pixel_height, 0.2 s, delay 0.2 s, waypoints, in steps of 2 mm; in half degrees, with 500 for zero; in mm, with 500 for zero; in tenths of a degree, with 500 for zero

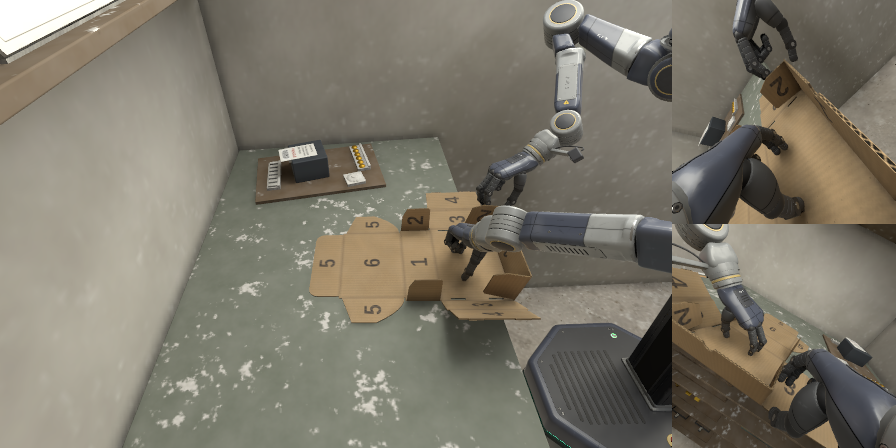R 352 657 823, -24 94 -23, -96 -27 -7, 38, tips 15 21 124, 23 73 124, 6 75 125, -10 40 66, -22 39 59. L 236 707 681, -24 97 3, -2 3 -100, 70, tips 14 -4 125, 24 -89 126, 6 -89 125, -9 -40 66, -21 -39 59. Base. Camera 1575, -5 64 77, 100 9 0

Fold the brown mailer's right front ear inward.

R502217455507512516462t504540486i498477495m499477493r500500496l501500497 L460264429497500500502t500500499i502496499m500500500l500500500 B500500500
